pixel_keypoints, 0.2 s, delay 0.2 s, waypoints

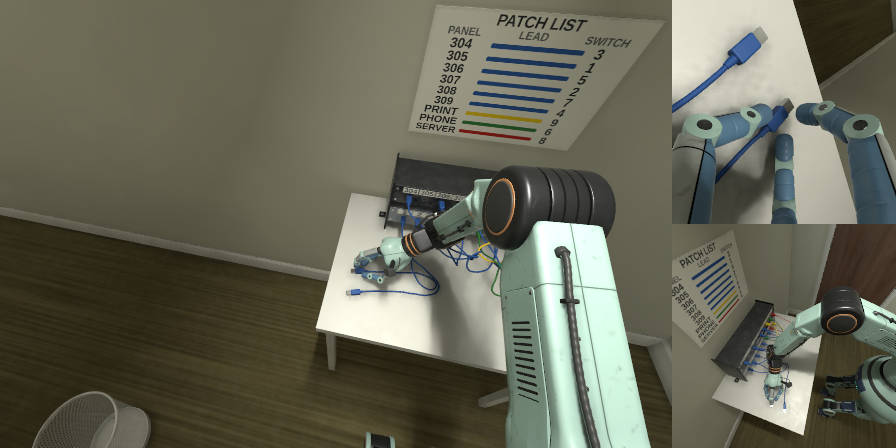R 78 123 832, -72 43 55, -34 -90 25, 25, tips 0 -20 147, 18 10 146, -18 10 147. Base. Camera 758, 0 -62 -79

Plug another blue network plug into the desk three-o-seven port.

R558542510527579508520553511t500499499i500500500m500500500 B500500500
